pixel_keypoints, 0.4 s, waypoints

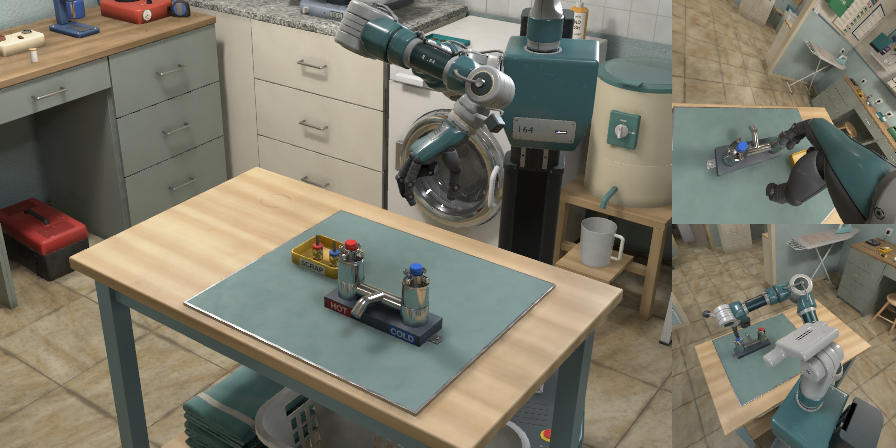R 175 -53 1662, 2 89 46, -99 8 -10, 60, tips 15 9 125, 23 84 126, 7 84 125, -10 40 65, -21 39 58. Base. Camera 1001, -1 -88 -47

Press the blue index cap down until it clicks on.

R596364501616450502571456502t500500500i500500500m500500500r500500500l500500501 B500500500
